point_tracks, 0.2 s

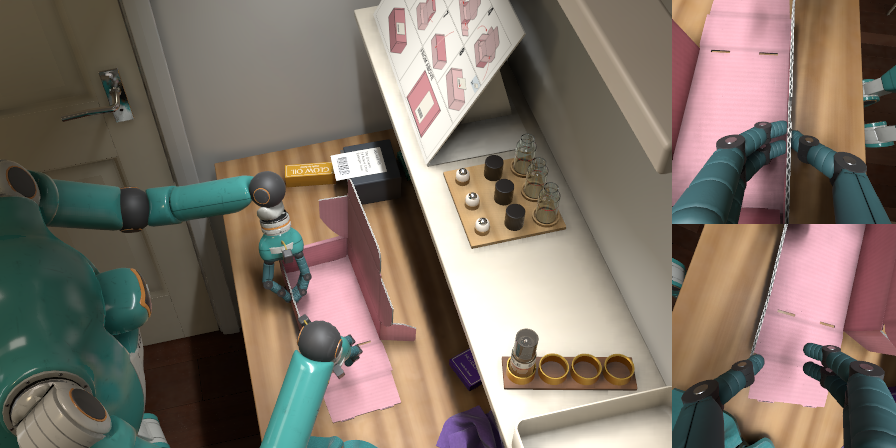R -7 269 1726, 9 32 94, 81 -58 12, 42, tips 0 -30 146, 12 29 146, -12 29 146. L -89 144 1872, 20 90 38, -96 26 -12, 0, tips 0 11 144, 12 -3 145, -12 -2 144. Base. Camera 1595, -6 -62 -79
0: (325.4, 353.7, 1.613)
1: (318.2, 374.9, 1.722)
2: (344.6, 355.4, 1.730)
3: (0.000, -0.030, 0.146)
4: (0.012, 0.029, 0.146)
5: (-0.012, 0.029, 0.146)
10: (279.0, 240.9, 1.826)
11: (287.1, 294.5, 1.870)
12: (296.5, 291.9, 1.873)
13: (0.000, 0.011, 0.144)
14: (0.012, -0.003, 0.145)
15: (-0.012, -0.002, 0.144)
base: (0.000, 0.000, 0.000)

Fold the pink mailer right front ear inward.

0: (317.3, 359.3, 1.594)
1: (314.6, 389.6, 1.695)
2: (334.8, 362.8, 1.711)
3: (0.000, -0.031, 0.146)
5: (-0.012, 0.029, 0.147)
10: (279.6, 245.3, 1.836)
11: (287.3, 298.4, 1.881)
12: (296.6, 295.8, 1.884)
13: (0.000, -0.010, 0.132)
14: (0.012, 0.014, 0.136)
15: (-0.012, 0.011, 0.137)
